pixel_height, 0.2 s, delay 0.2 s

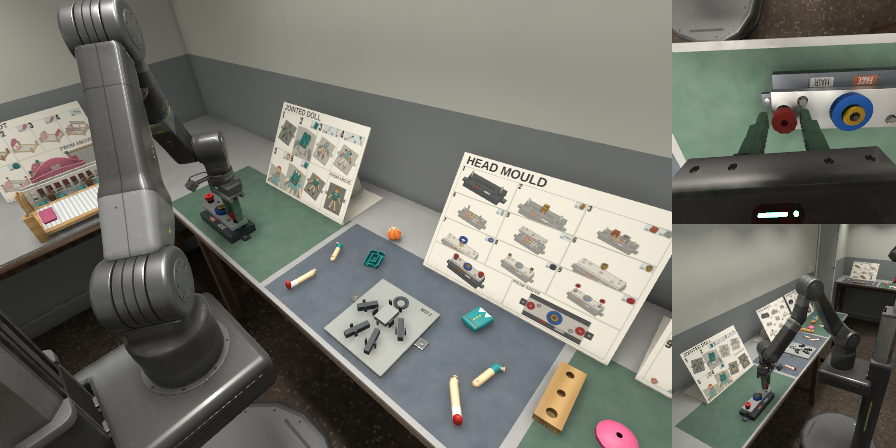R -371 606 887, 0 100 0, -72 0 70, 38. Base. Camera 687, -7 60 79, 99 11 0

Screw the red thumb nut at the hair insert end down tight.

R234213081500430500462
